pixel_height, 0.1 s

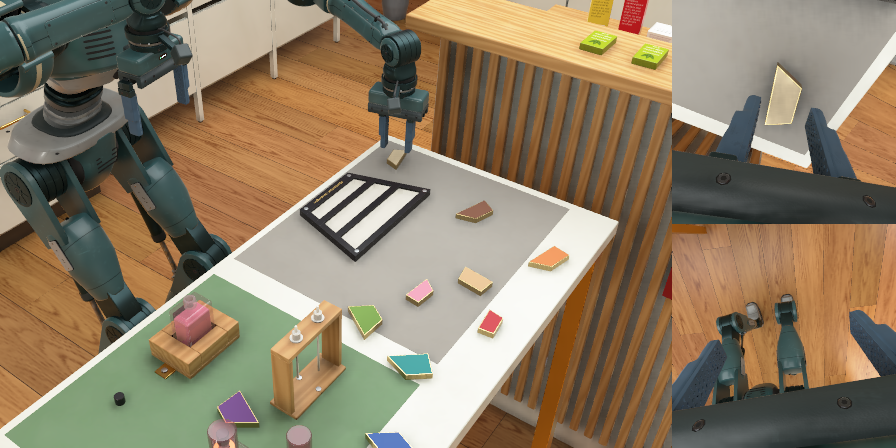R -293 672 1173, 0 100 0, -50 0 -86, 110. L 125 870 1390, 1 100 -1, -92 1 39, 41. Base. Camera 911, 0 61 79, 100 0 0

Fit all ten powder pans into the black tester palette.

R159111239 L395150023499500500500
